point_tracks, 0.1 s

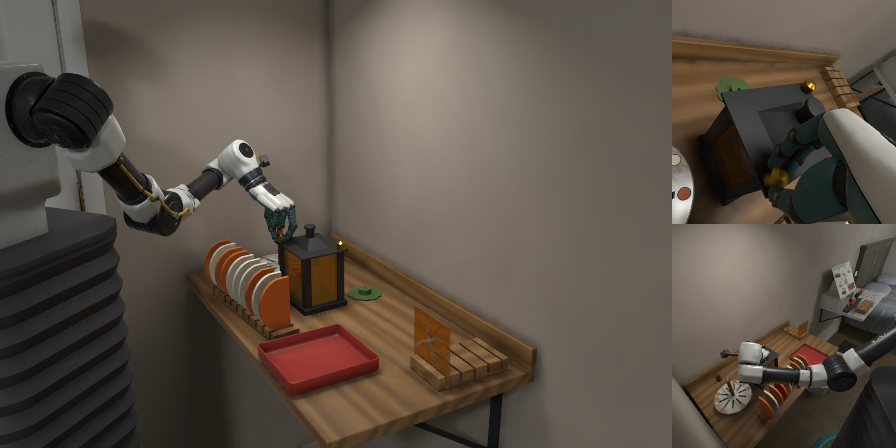R -140 28 1572, 1 96 29, 92 11 -37, 12, tips 12 33 124, 25 59 126, 6 60 125, -10 43 56, -22 42 51. Base. Camera 666, -1 -95 -30
0: (277.9, 188.1, 1.537)
1: (274.1, 233.4, 1.578)
2: (285.3, 234.8, 1.566)
3: (0.012, 0.033, 0.124)
4: (0.025, 0.059, 0.126)
5: (0.006, 0.060, 0.125)
6: (-0.010, 0.043, 0.056)
7: (-0.022, 0.042, 0.051)
base: (0.000, 0.000, 0.000)

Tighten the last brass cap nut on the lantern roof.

0: (278.1, 187.5, 1.536)
1: (276.5, 233.0, 1.576)
2: (283.5, 233.9, 1.568)
3: (0.026, 0.057, 0.115)
4: (0.021, 0.045, 0.120)
5: (0.006, 0.050, 0.120)
6: (-0.011, 0.042, 0.056)
